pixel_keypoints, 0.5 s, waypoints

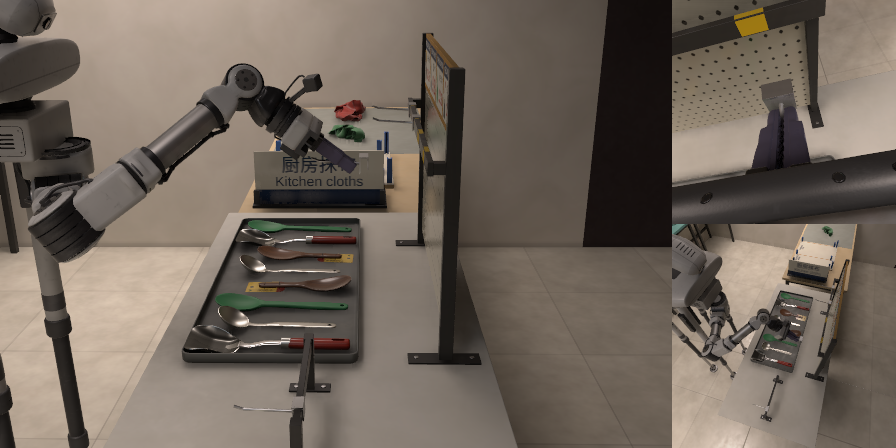R 21 -103 1295, 81 56 17, -4 33 -94, 3. Base. Camera 686, -1 -94 -34

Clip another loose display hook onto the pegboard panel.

R491282598541338594541340599 B500500500
